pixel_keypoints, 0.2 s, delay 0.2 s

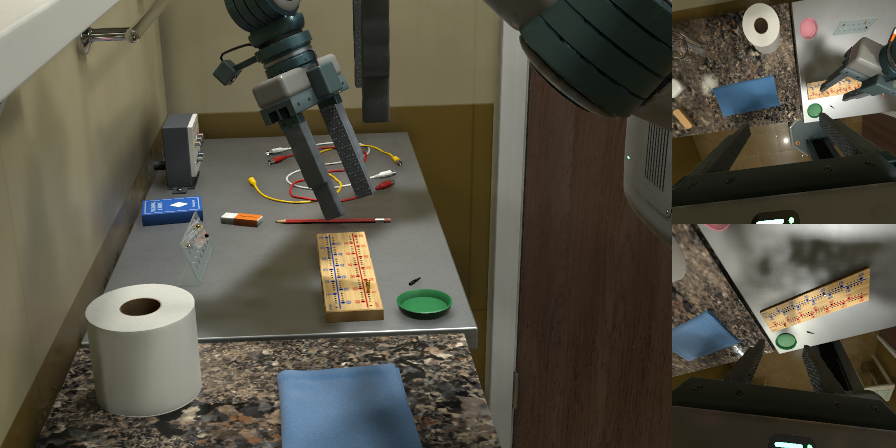R 15 -32 1173, 39 91 16, 47 -34 81, 70. L 34 -131 959, 3 93 37, -3 -37 93, 128. Camera 536, -3 -93 -36

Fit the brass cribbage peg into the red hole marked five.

done
